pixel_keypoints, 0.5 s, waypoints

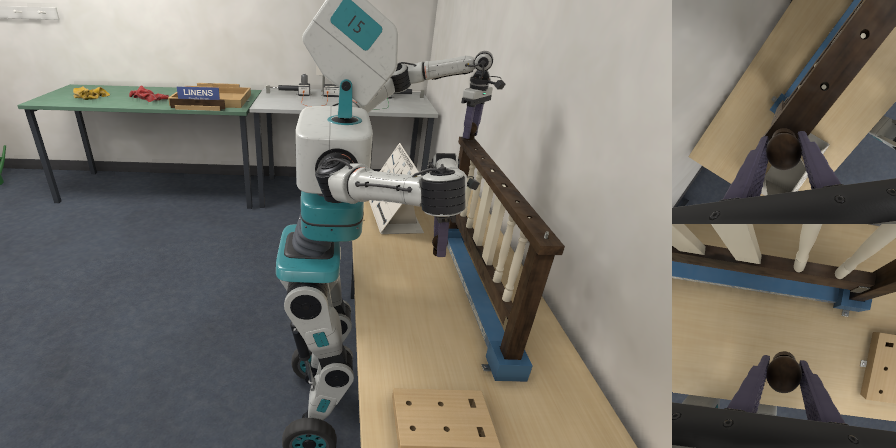R 303 70 1286, 6 87 48, -1 48 -88, 44. L 503 -339 1646, -3 87 49, -72 32 -62, 44. Base. Camera 958, 3 -87 -49

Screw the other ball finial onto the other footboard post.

R653419360645477365651492367 L638316500629366502636361498 B500500500
